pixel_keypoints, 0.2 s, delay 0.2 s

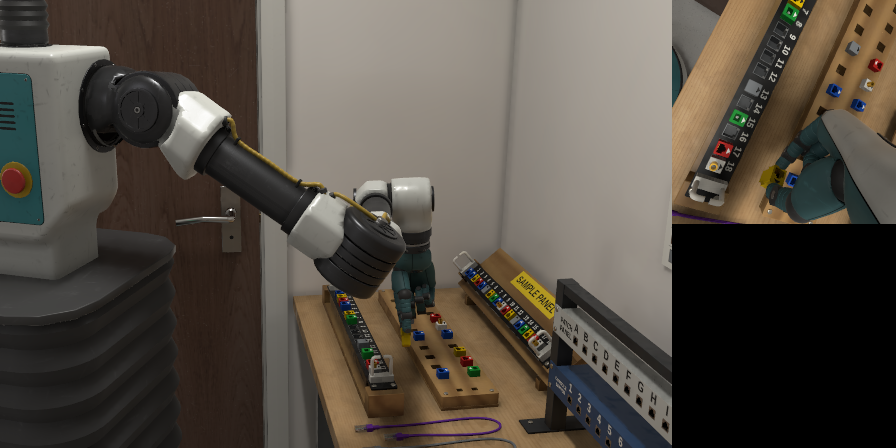R 121 178 1402, 2 94 -35, 4 35 94, 7, tips 15 31 124, 16 60 125, 7 45 63, -10 43 56, -22 42 51. Base. Camera 677, 1 -96 -28

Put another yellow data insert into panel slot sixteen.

R543559482561660498552662490t501512497i501489496m500499500r500500500l501500500 B500500500
